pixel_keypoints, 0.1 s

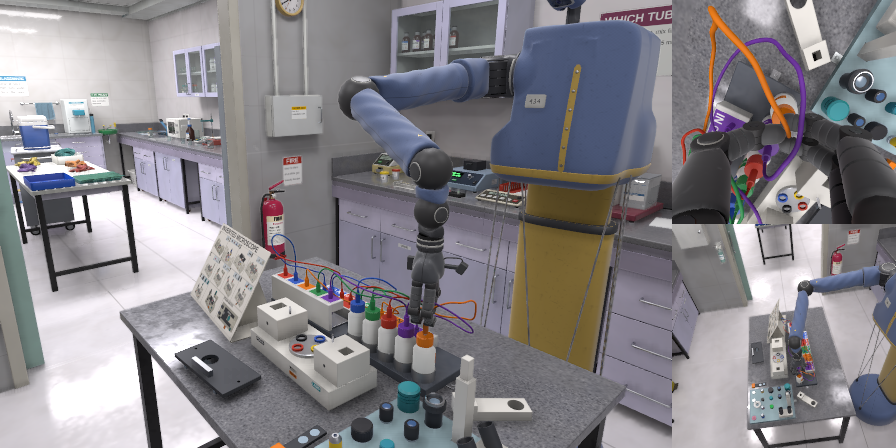R 212 226 1093, 1 96 27, -43 25 -87, 0, tips 0 -9 159, 15 5 161, -15 5 161. Base. Camera 690, -1 -96 -27

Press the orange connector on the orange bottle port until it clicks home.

R591575502590642505587649499t500504500i500498500m500499500 B500500500
